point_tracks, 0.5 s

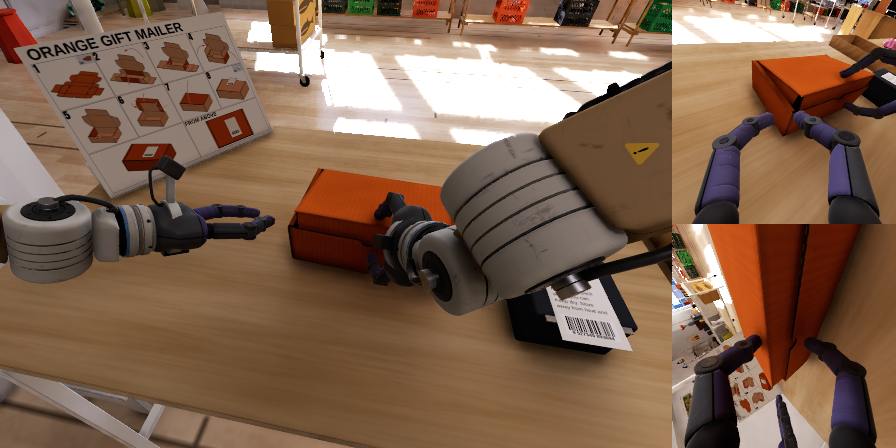R 61 20 485, -20 -4 98, -17 99 1, 49, tips 0 -34 146, 0 32 147. L -118 -10 491, 71 -11 69, 69 31 -66, 22, tips 0 19 146, 0 -19 146. Base. Head 9 44. Camera 446, 0 -72 -69
0: (410.6, 245.4, 0.367)
1: (380.2, 213.5, 0.484)
2: (372.2, 259.6, 0.485)
3: (0.000, -0.034, 0.146)
4: (0.000, 0.032, 0.147)
10: (172.0, 225.4, 0.408)
11: (264.0, 220.6, 0.478)
12: (249.2, 212.4, 0.505)
13: (0.000, 0.019, 0.146)
14: (0.000, -0.019, 0.146)
base: (0.000, 0.000, 0.000)
head: (0.151, 0.765)

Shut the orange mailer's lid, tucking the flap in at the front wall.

0: (405.4, 268.0, 0.387)
1: (377.2, 233.1, 0.504)
2: (370.1, 274.4, 0.505)
3: (0.000, -0.029, 0.146)
4: (0.000, 0.031, 0.147)
10: (171.5, 225.6, 0.408)
11: (263.5, 220.7, 0.478)
12: (248.8, 212.5, 0.505)
13: (0.000, 0.020, 0.146)
14: (0.000, -0.020, 0.146)
